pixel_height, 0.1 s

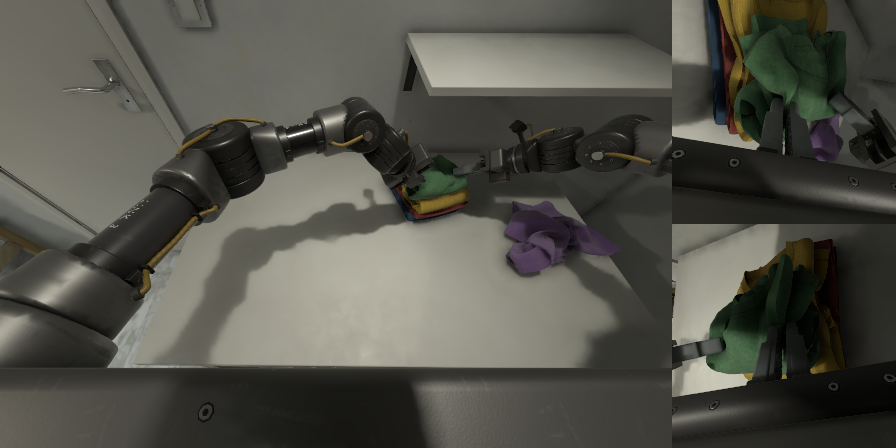R 339 457 502, -60 67 43, 80 49 35, 6. L 221 453 469, 60 72 35, 74 -66 9, 5. Base. Head 0 54. Camera 574, 0 81 58, 100 0 0

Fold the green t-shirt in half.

R459172116499500500499 L419179120500500501497 B500500500 E500500
